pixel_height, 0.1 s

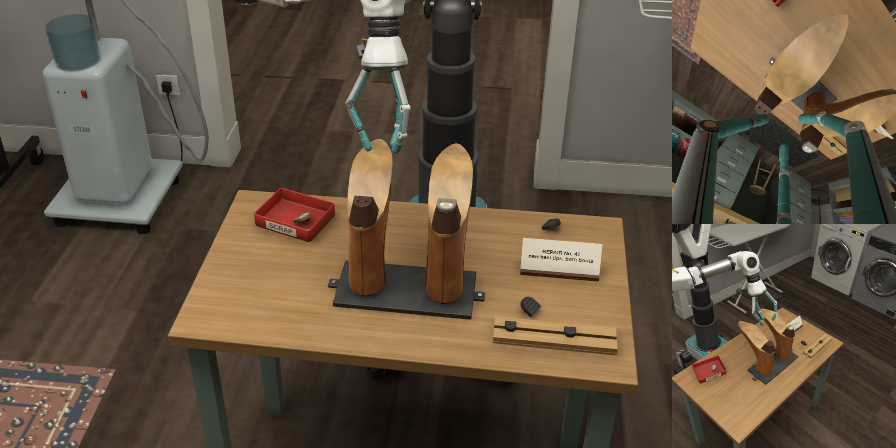R 55 916 1498, -1 93 -36, 100 1 1, 52, tips 0 -33 200, 28 16 200, -28 16 199. Base. Camera 1244, -3 59 81, 100 4 0

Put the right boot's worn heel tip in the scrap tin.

R418157323523479504501i500500500m501499500 B500500500
